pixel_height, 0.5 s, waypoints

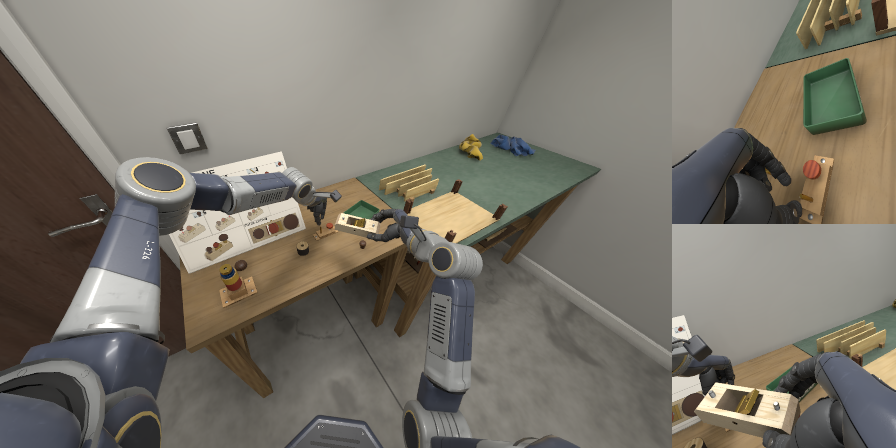R 102 428 433, -67 64 37, 31 -20 93, 32, tips 16 25 124, 24 71 125, 7 72 125, -10 43 56, -22 41 51. L -56 533 593, 2 100 -3, -28 -3 -96, 8, tips 15 -31 124, 15 -63 126, 7 -44 74, -10 -41 66, -21 -39 59. Base. Head 6 43. Camera 626, 0 69 73, 100 0 0

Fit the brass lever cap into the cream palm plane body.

R388224206474529502485t504536485i497481495m499483494r500500500l501500501 L319218087503498502501t500499500i500500500m500500500l501500500 B500500500 E500500
